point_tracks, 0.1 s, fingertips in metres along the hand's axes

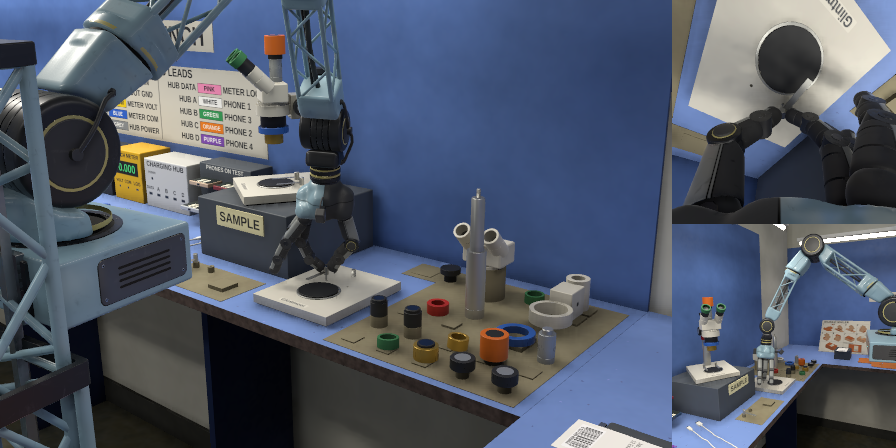R -21 76 1618, 0 92 39, -99 -6 13, 4, tips 0 -15 175, 30 99 175, 0 12 177, -30 98 175. Base. Camera 599, -2 -96 -29
0: (324.4, 205.4, 1.572)
1: (330.4, 261.1, 1.617)
2: (318.9, 260.4, 1.620)
3 thumb: (0.000, -0.015, 0.175)
4 index: (0.030, 0.099, 0.175)
5 middle: (0.000, 0.012, 0.177)
6 ring: (-0.030, 0.098, 0.175)
base: (0.000, 0.000, 0.000)

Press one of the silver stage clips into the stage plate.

0: (323.8, 202.5, 1.570)
1: (329.0, 258.3, 1.615)
2: (319.2, 257.7, 1.618)
3 thumb: (0.000, 0.009, 0.162)
4 index: (0.030, 0.098, 0.175)
5 middle: (0.000, -0.025, 0.155)
